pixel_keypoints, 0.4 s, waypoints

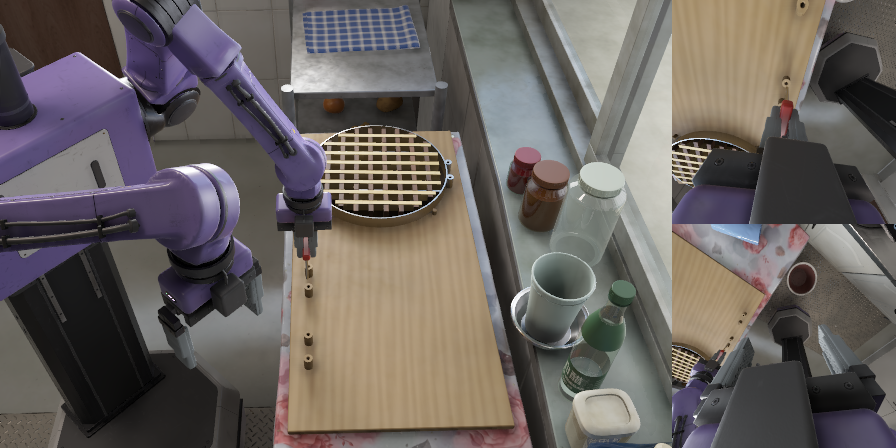R -140 125 824, 1 69 73, -69 53 -49, 94. L -55 45 1268, 1 69 73, -100 3 -1, 13. Base. Camera 1074, -1 -69 -73

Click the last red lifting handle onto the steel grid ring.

R369557500419612500346697500 L525398550519468546529468546 B500500500
